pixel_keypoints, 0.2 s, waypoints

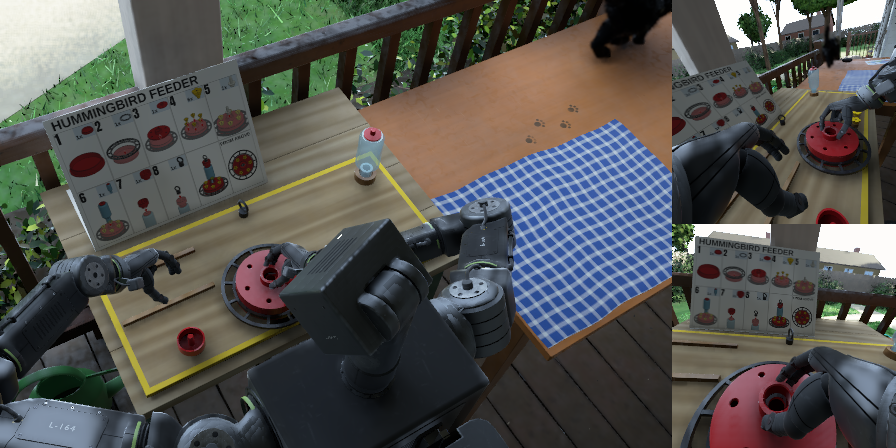R -132 101 1418, -62 53 58, -18 -81 56, 36, tips 13 11 104, 20 60 105, 5 60 105, -9 36 47, -18 35 42. L -307 110 1259, 42 59 69, -15 79 -59, 50, tips 13 -8 104, 20 -71 105, 5 -70 105, -8 -34 55, -18 -33 50. Base. Camera 1281, 8 -58 -81

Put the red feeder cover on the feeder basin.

R470527501437585504434559498t499500500i499500500m499500500r500499500l500500500 L292533500327610502338566499t500500500i501500499m500500500r500500500l500500500 B500500500
